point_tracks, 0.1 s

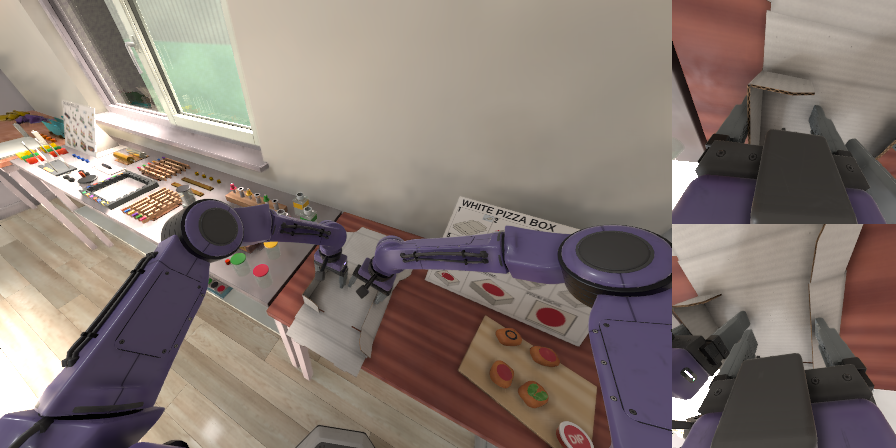R 91 206 695, -21 64 74, 86 49 -18, 85. L -16 184 769, 0 73 68, 87 33 -36, 80. Base. Camera 668, 0 -74 -67
0: (377.9, 270.7, 0.606)
1: (349.6, 280.3, 0.704)
2: (379.2, 298.5, 0.686)
10: (329.6, 254.3, 0.687)
11: (343.1, 282.9, 0.751)
12: (318.0, 270.7, 0.787)
base: (0.000, 0.000, 0.000)

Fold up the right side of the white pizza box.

0: (378.0, 273.0, 0.616)
1: (349.5, 281.8, 0.714)
2: (378.6, 300.0, 0.697)
10: (330.7, 257.1, 0.696)
11: (343.2, 285.2, 0.761)
12: (318.2, 272.8, 0.795)
